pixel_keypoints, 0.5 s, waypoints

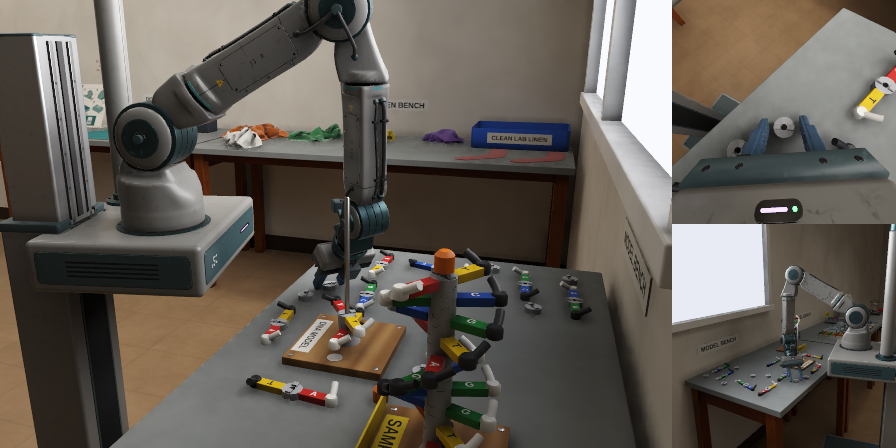R -13 117 1229, -29 57 77, 89 -14 44, 43. Base. Camera 1253, -1 -96 -28

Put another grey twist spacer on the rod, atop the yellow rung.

R510536500488584508497582492 B500500499
